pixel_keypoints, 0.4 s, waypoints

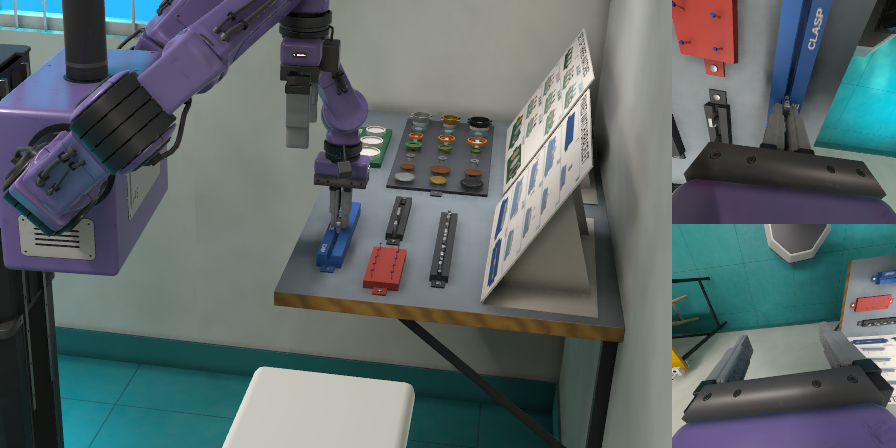R -45 -129 1469, -4 91 40, 8 -40 91, 94. L 8 -9 2071, -3 91 40, -99 -10 13, 8. Base. Camera 868, 3 -91 -40

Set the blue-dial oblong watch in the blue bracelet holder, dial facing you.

R467218500 L505399499493488500514492499 B500500500
